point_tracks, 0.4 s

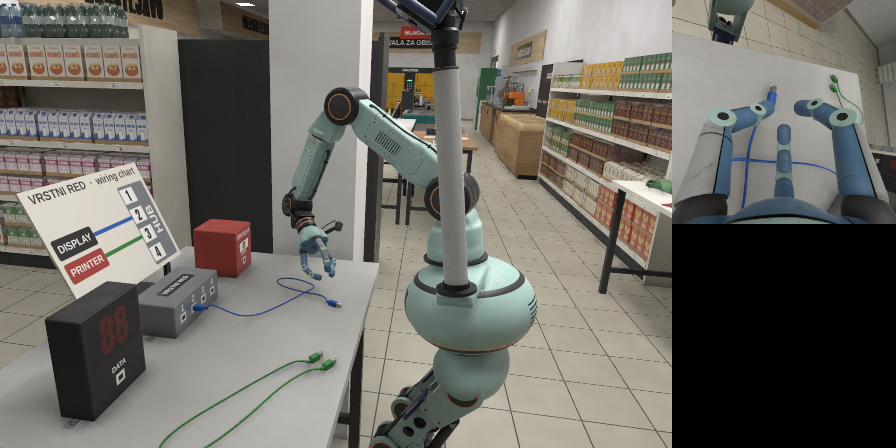R -30 135 1348, 36 77 -53, -70 -16 -70, 27, tips 0 -21 146, 19 11 147, -19 11 146. Base. Camera 599, 2 -96 -29
0: (310.2, 237.6, 1.411)
1: (330.2, 271.8, 1.364)
2: (318.3, 270.4, 1.331)
3: (0.000, -0.021, 0.146)
4: (0.019, 0.011, 0.147)
5: (-0.019, 0.011, 0.146)
base: (0.000, 0.000, 0.000)

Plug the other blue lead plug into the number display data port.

0: (309.0, 247.7, 1.405)
1: (330.9, 282.4, 1.370)
2: (321.5, 281.1, 1.331)
